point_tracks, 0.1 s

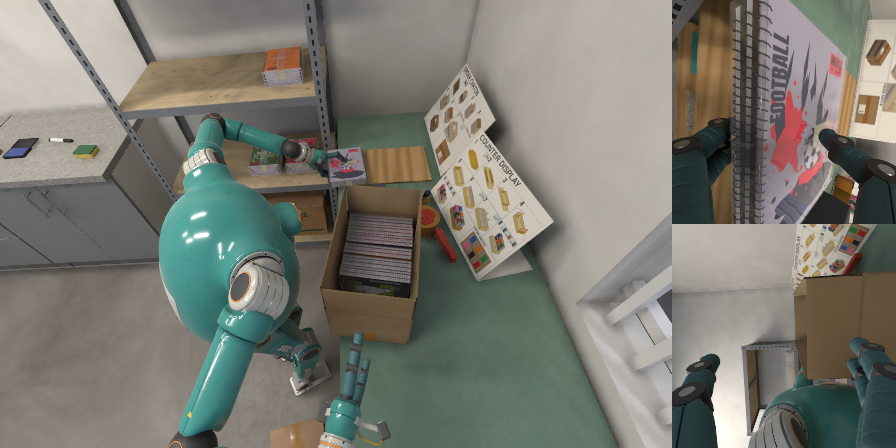R 46 251 661, 28 -76 58, 9 62 78, 126, tips 0 -75 146, 12 74 146, -12 74 147. L 9 -246 1466, 78 19 60, 59 -55 -59, 70, tips 0 44 146, 12 -43 147, -12 -43 147. Base. Camera 1015, -9 -63 -78
0: (342.1, 419.8, 0.591)
1: (357.4, 338.5, 0.604)
2: (359.7, 363.3, 0.718)
3: (0.000, -0.075, 0.146)
4: (0.012, 0.074, 0.146)
5: (-0.012, 0.074, 0.147)
10: (314.4, 157.7, 1.394)
11: (343.3, 159.2, 1.440)
12: (330.9, 172.9, 1.493)
13: (0.000, 0.044, 0.146)
14: (0.012, -0.043, 0.147)
15: (-0.012, -0.043, 0.147)
base: (0.000, 0.000, 0.000)

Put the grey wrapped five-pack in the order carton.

0: (342.0, 420.0, 0.591)
1: (357.3, 338.7, 0.604)
2: (359.7, 363.4, 0.717)
4: (0.012, 0.074, 0.147)
10: (313.6, 153.3, 1.376)
11: (342.2, 155.8, 1.425)
12: (331.1, 168.1, 1.472)
13: (0.000, 0.037, 0.145)
14: (0.012, -0.037, 0.146)
15: (-0.012, -0.037, 0.146)
